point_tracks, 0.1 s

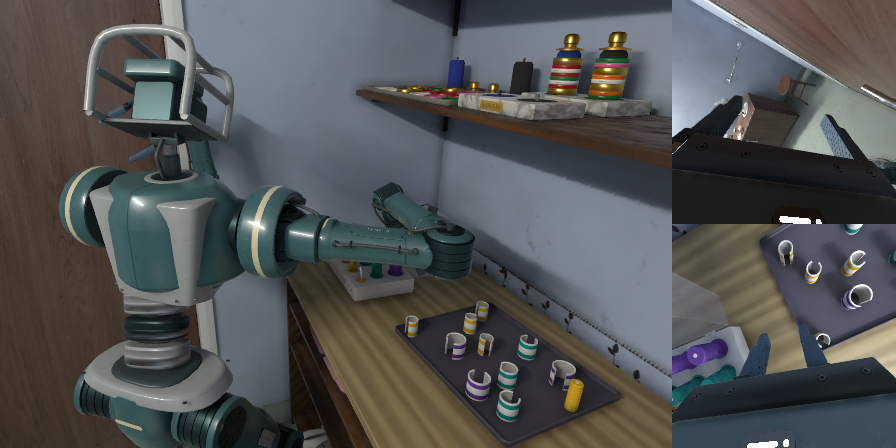R 211 108 1128, 41 82 39, 16 36 -92, 41. L -567 -220 1142, -88 48 -5, 34 68 65, 110. Base. Camera 667, 1 -93 -36
0: (400.3, 226.8, 1.080)
1: (412.6, 259.7, 1.156)
2: (420.4, 270.3, 1.100)
10: (159.7, 117.5, 1.148)
11: (134.5, 158.2, 1.185)
12: (101.8, 118.2, 1.100)
base: (0.000, 0.000, 0.000)

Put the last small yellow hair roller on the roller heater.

0: (417.6, 232.7, 1.043)
1: (430.1, 266.7, 1.116)
2: (437.9, 278.1, 1.060)
10: (159.7, 117.4, 1.148)
11: (134.5, 158.1, 1.185)
12: (101.7, 118.1, 1.100)
